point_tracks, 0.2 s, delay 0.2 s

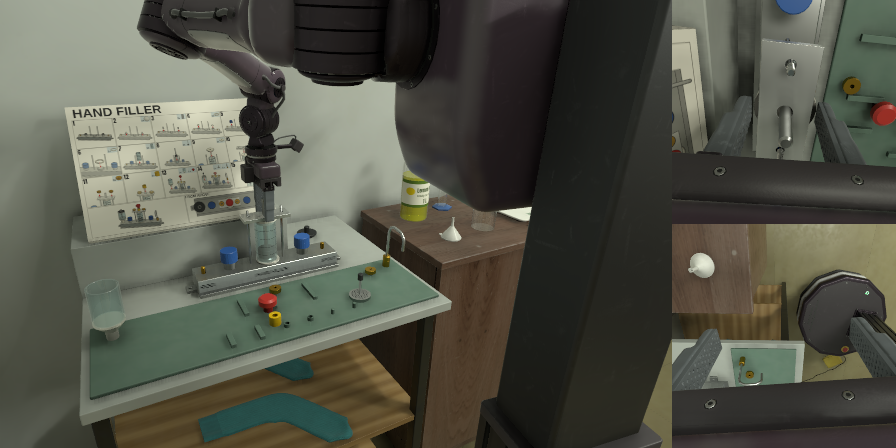R 426 -228 991, -1 93 38, 55 32 -77, 110. L -163 -29 1026, -1 92 38, 46 34 -82, 54. Camera 531, 1 -92 -39
0: (537.4, 62.5, 0.946)
1: (503.1, 116.0, 1.042)
2: (554.8, 124.4, 0.941)
10: (260.7, 159.3, 0.980)
11: (269.1, 215.9, 0.996)
12: (258.5, 205.5, 1.056)

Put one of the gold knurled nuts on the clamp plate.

0: (537.3, 62.4, 0.946)
1: (503.0, 116.0, 1.042)
2: (554.7, 124.4, 0.941)
10: (268.6, 131.4, 0.955)
11: (275.9, 189.0, 0.977)
12: (266.9, 181.6, 1.026)
